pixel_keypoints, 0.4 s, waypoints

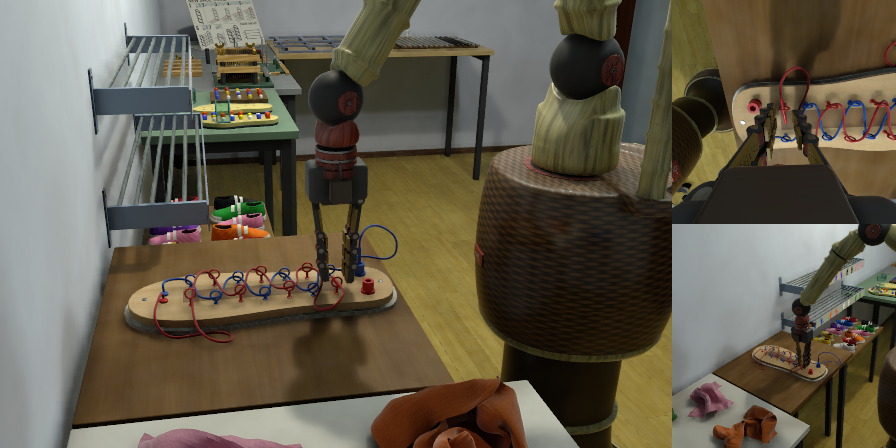R 0 71 1156, 0 93 37, -98 7 -17, 25. Camera 556, 1 -93 -37

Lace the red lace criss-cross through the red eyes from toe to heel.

R497456511511556511484560511
